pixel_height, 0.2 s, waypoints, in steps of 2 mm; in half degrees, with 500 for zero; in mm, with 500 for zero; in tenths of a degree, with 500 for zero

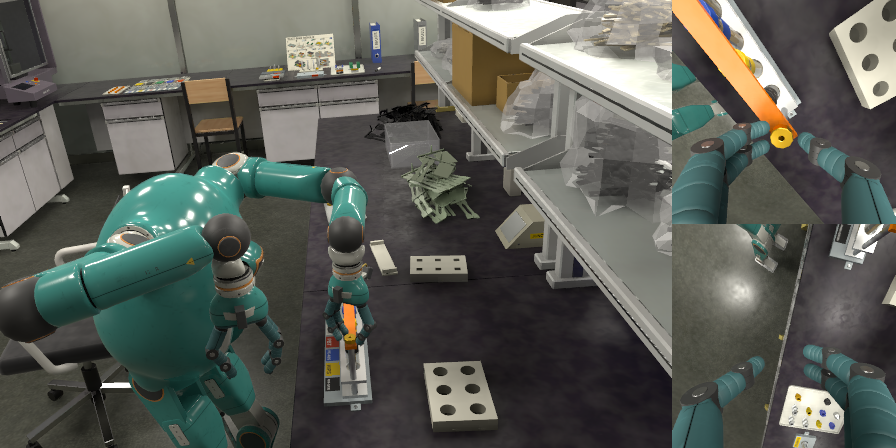R -193 602 783, 0 100 0, 97 0 26, 42, tips 0 -30 146, 12 29 146, -12 29 147. L -29 728 1025, -3 100 0, 79 2 -61, 30, tips 0 24 145, 12 -24 147, -12 -23 146. Base. Camera 1702, -3 42 91, 100 8 0

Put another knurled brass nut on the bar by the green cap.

R248364550501500499499t500501500i500501500m500500500 L349324500500499500499t500500500i500500500m500500500 B500500500
